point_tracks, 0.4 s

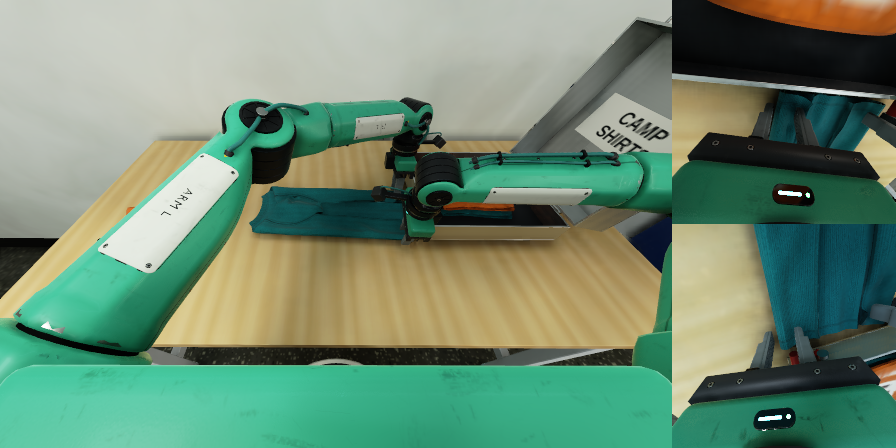R 176 25 568, 1 49 87, 6 -87 48, 31. L 179 -101 671, 0 73 68, -5 68 -73, 32. Base. Head 0 50. Camera 480, 0 -64 -77
0: (419.6, 206.9, 0.463)
1: (405.4, 242.0, 0.555)
2: (403.5, 224.1, 0.580)
10: (403.1, 151.1, 0.589)
11: (396.2, 194.2, 0.652)
12: (393.6, 184.4, 0.690)
base: (0.000, 0.000, 0.000)
head: (0.002, 0.874)

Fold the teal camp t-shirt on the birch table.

0: (419.0, 208.0, 0.465)
1: (405.1, 242.8, 0.558)
2: (403.2, 224.9, 0.582)
10: (403.1, 152.3, 0.592)
11: (396.2, 195.1, 0.655)
12: (393.7, 185.2, 0.693)
